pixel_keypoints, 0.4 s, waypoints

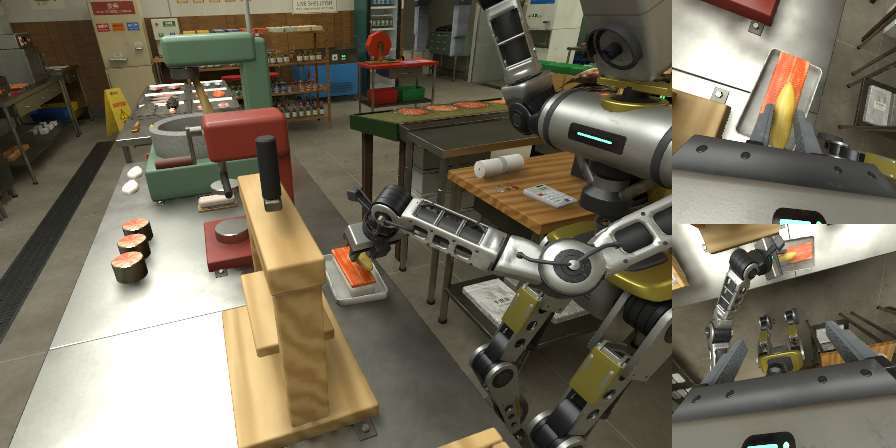R 178 -311 703, 3 88 47, -32 -44 84, 110. L 56 67 894, -21 47 86, 91 -22 34, 28. Camera 1397, -3 -88 -47

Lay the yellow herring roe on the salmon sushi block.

R606126500621238500582231500 L526501538524533533507538540
